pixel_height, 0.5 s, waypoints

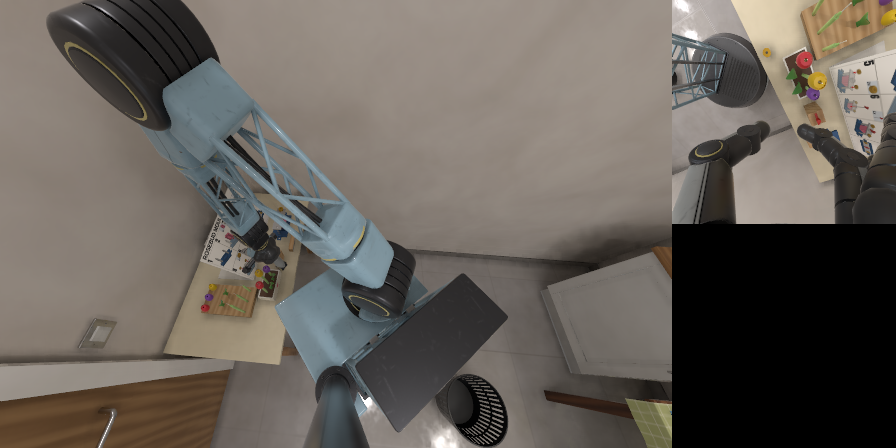R -258 868 327, 0 100 2, -85 -1 53, 36, tips 0 -31 176, 30 125 157, 0 28 178, -30 125 157. Base. Camera 1181, 0 86 50, 100 0 0

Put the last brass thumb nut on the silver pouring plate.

R275279250498420500501t500500500i500500500m500500500r500500500
